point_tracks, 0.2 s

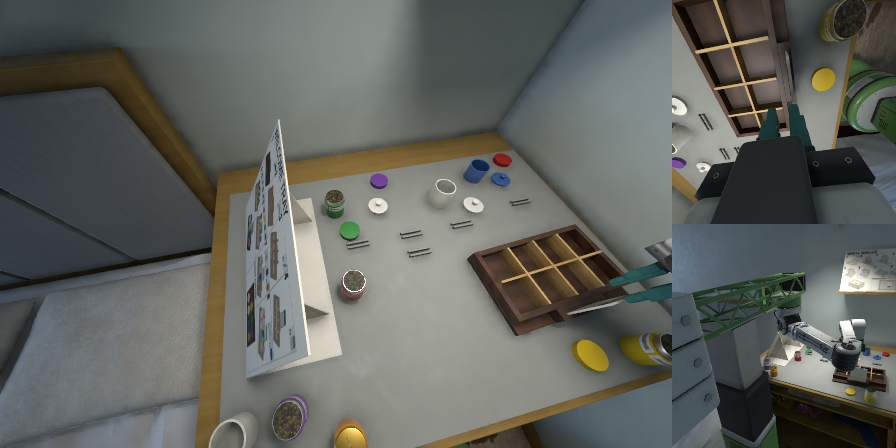R 498 108 378, 0 53 85, 29 81 -51, 18. Base. Head -12 58. Camera 544, 0 -53 -85
0: (739.2, 259.2, 0.276)
1: (619.8, 276.4, 0.387)
2: (641.6, 298.2, 0.368)
base: (0.000, 0.000, 0.000)
head: (-0.208, 1.012)

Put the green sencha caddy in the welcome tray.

0: (691.6, 233.2, 0.289)
1: (578.9, 247.8, 0.410)
2: (620.7, 288.0, 0.371)
